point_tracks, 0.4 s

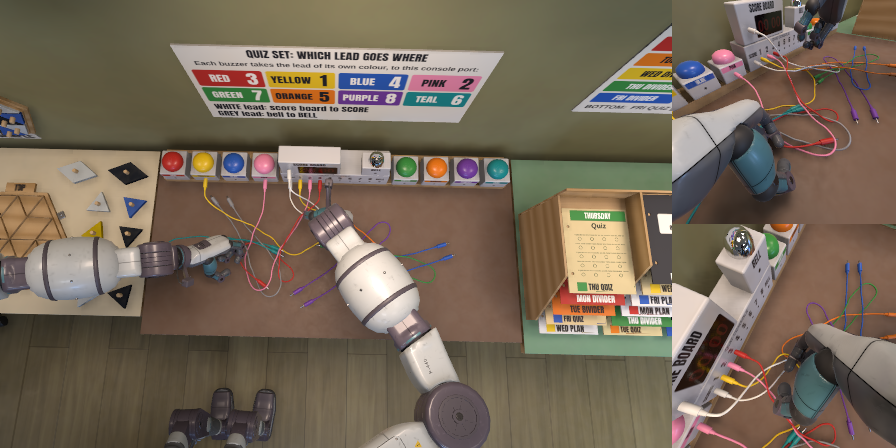R -54 -22 1159, -62 -9 78, 77 12 63, 10, tips 24 37 133, 26 80 136, 9 55 93. L -306 130 1212, 27 55 79, -55 76 -34, 11, tips 24 -36 133, 26 -80 136, 8 -55 92. Base. Camera 1236, 1 -22 -98
0: (342.9, 219.1, 1.065)
1: (311.8, 214.7, 1.149)
2: (320.4, 216.1, 1.168)
3: (0.024, 0.037, 0.133)
4: (0.026, 0.080, 0.136)
5: (0.009, 0.055, 0.093)
10: (211.4, 246.1, 1.118)
11: (228.8, 270.7, 1.207)
12: (235.4, 262.4, 1.217)
13: (0.024, -0.036, 0.133)
14: (0.026, -0.080, 0.136)
15: (0.008, -0.055, 0.092)
base: (0.000, 0.000, 0.000)

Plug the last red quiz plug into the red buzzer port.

0: (342.9, 219.1, 1.065)
1: (311.8, 214.7, 1.149)
2: (320.3, 216.1, 1.168)
3: (0.024, 0.036, 0.133)
5: (0.009, 0.054, 0.092)
10: (205.9, 246.8, 1.137)
11: (223.0, 271.1, 1.227)
12: (229.6, 263.0, 1.237)
13: (0.024, -0.037, 0.133)
